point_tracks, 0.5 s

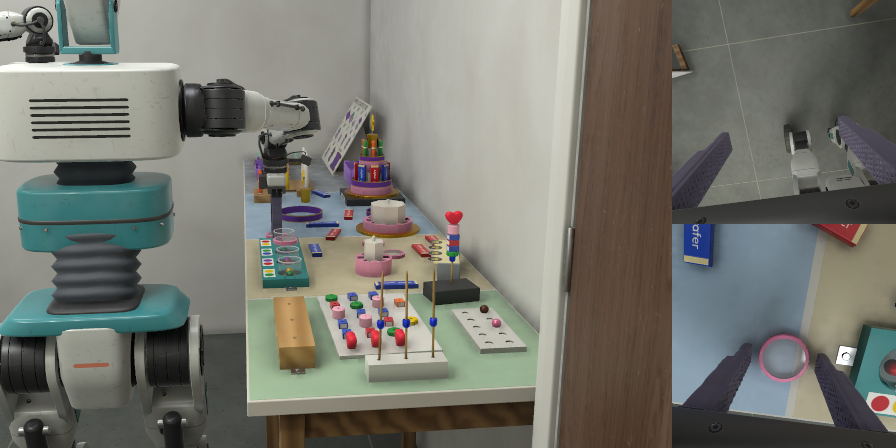R -162 21 2141, 0 97 24, 12 24 -96, 76. L -672 -207 1830, 0 97 24, 99 -3 12, 128. Base. Camera 556, 0 -97 -24
0: (274.8, 187.4, 2.112)
1: (274.7, 226.4, 2.188)
2: (276.4, 235.2, 2.095)
10: (41.5, 81.7, 1.801)
11: (78.9, 133.4, 1.839)
12: (13.1, 134.5, 1.822)
base: (0.000, 0.000, 0.000)

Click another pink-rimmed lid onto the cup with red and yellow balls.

0: (274.7, 182.9, 2.109)
1: (274.9, 223.1, 2.173)
2: (276.1, 229.6, 2.104)
